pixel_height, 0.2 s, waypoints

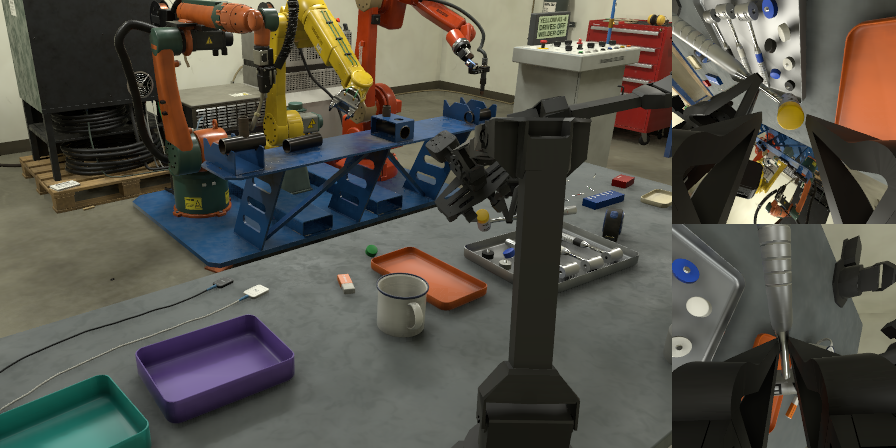R 327 444 1090, -18 68 -71, -30 -73 -61, 7. L 274 422 1071, 30 71 64, -78 57 -25, 40. Camera 582, 0 39 92, 100 -1 0

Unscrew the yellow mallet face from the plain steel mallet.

R507216138500500500493 L482210156501500499500
